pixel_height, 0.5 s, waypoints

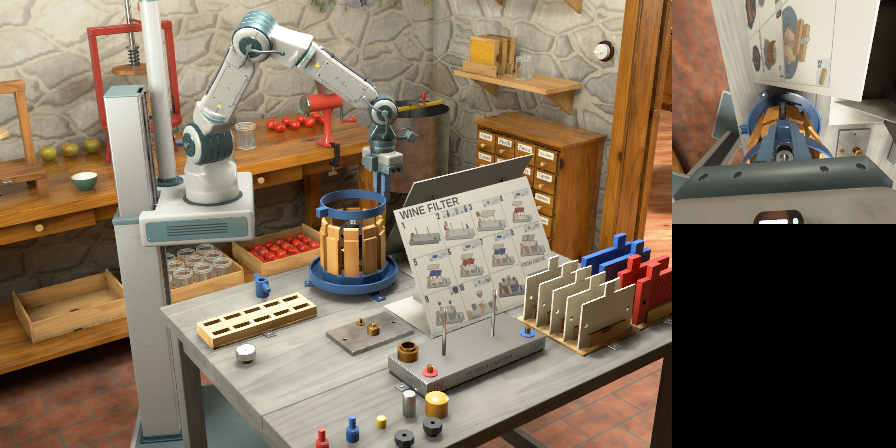R 101 667 1872, -1 100 -1, 57 0 -82, 18. Base. Camera 882, -1 37 93, 100 2 0

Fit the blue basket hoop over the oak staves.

R381199203500504501482 B500500500
